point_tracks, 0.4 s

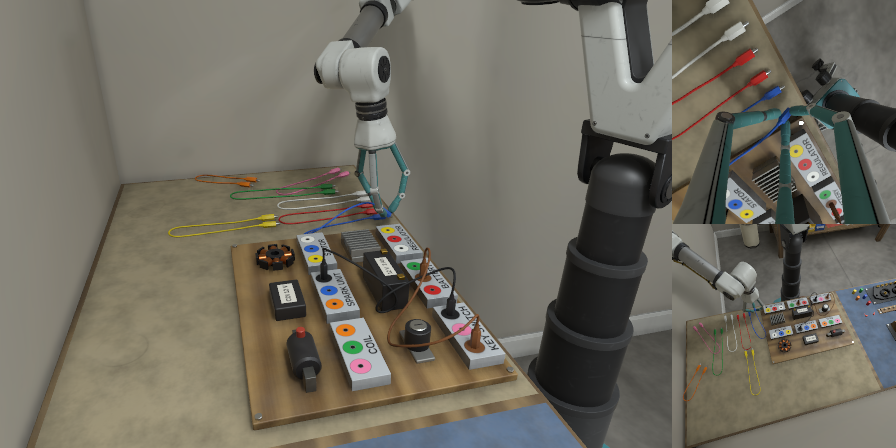R 100 -31 1066, 15 87 47, 69 25 -68, 14, tips 0 -11 199, 15 8 200, -8 8 199. Base. Camera 474, 0 -90 -44
0: (376.0, 155.3, 1.010)
1: (376.3, 206.6, 1.077)
2: (388.4, 210.3, 1.054)
3: (0.000, -0.011, 0.199)
4: (0.015, 0.008, 0.200)
5: (-0.008, 0.008, 0.199)
base: (0.000, 0.000, 0.000)

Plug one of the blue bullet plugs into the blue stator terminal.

0: (376.0, 155.3, 1.010)
1: (378.7, 207.4, 1.073)
2: (385.9, 209.6, 1.059)
3: (0.000, -0.008, 0.200)
4: (0.011, 0.007, 0.201)
5: (-0.006, 0.004, 0.199)
